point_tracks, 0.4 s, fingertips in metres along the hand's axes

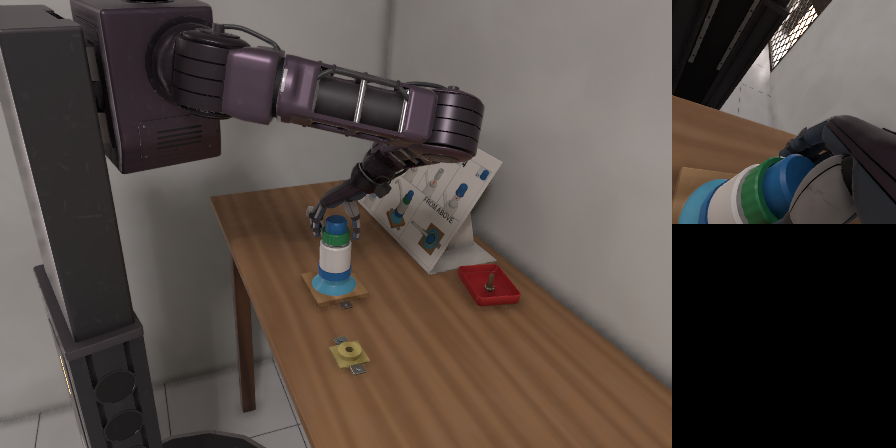R 0 17 1045, -3 89 46, -99 -10 13, 65, tips 13 1 105, 18 78 106, 3 78 105, -11 78 102, -23 79 90. Base. Camera 637, 3 -88 -47
0: (337.2, 175.9, 0.990)
1: (356.3, 234.0, 1.040)
2: (314.3, 229.5, 1.051)
3 thumb: (0.013, 0.001, 0.105)
4 index: (0.018, 0.078, 0.106)
5 middle: (0.003, 0.078, 0.105)
6 ring: (-0.011, 0.078, 0.102)
7 little: (-0.023, 0.079, 0.090)
base: (0.000, 0.000, 0.000)

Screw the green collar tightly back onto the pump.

0: (337.2, 175.9, 0.991)
1: (350.3, 225.1, 1.073)
2: (319.4, 238.5, 1.020)
3 thumb: (0.013, 0.000, 0.105)
5 middle: (0.003, 0.079, 0.105)
